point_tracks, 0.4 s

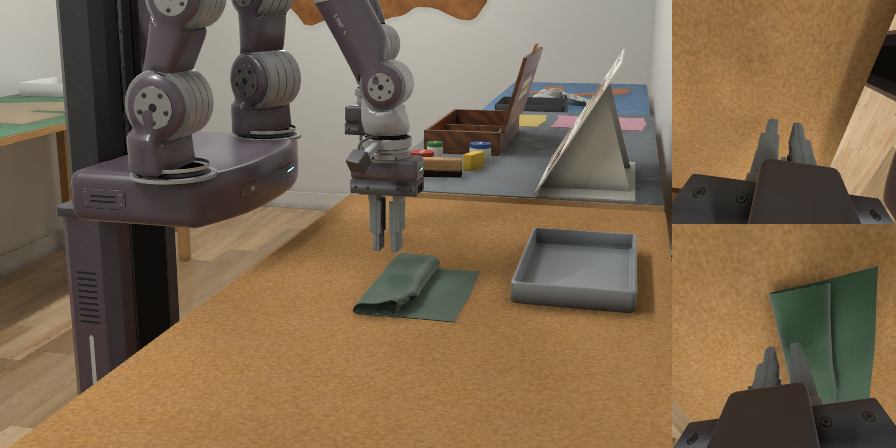R 74 25 1337, 2 97 25, 95 6 -31, 16. L 68 -84 1616, 1 97 25, -95 -7 30, 15. Base. Camera 413, -1 -97 -25
0: (386.3, 157.8, 1.307)
1: (374.6, 239.5, 1.343)
2: (398.6, 241.2, 1.332)
10: (374.4, 105.3, 1.585)
11: (364.2, 173.9, 1.621)
12: (383.9, 175.1, 1.610)
base: (0.000, 0.000, 0.000)

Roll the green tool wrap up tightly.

0: (384.1, 157.7, 1.308)
1: (372.0, 239.3, 1.343)
2: (395.9, 241.2, 1.333)
10: (374.7, 105.4, 1.585)
11: (364.6, 174.1, 1.621)
12: (384.3, 175.3, 1.610)
